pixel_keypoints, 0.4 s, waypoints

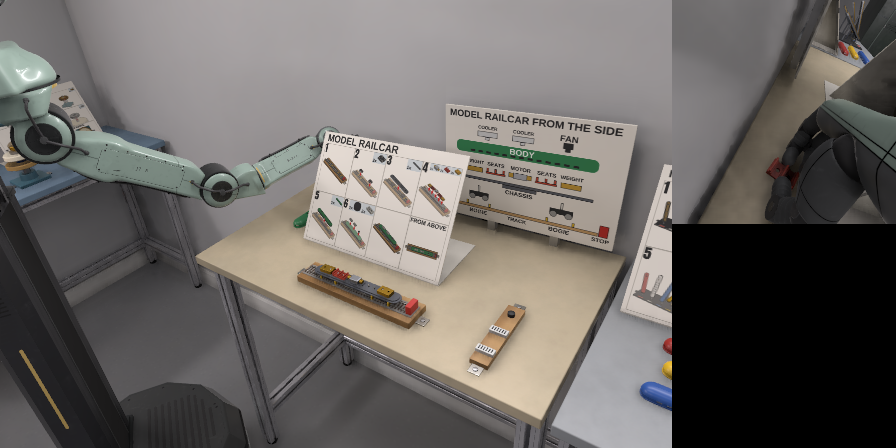R 143 -51 1488, 30 73 61, 70 27 -67, 7, tips 22 36 129, 24 73 130, 8 51 86, -13 48 76. Base. Camera 723, -12 -86 -51

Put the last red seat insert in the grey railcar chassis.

R536421495544467494548469498t500501499i500498499m500501495r500501496 B500500500
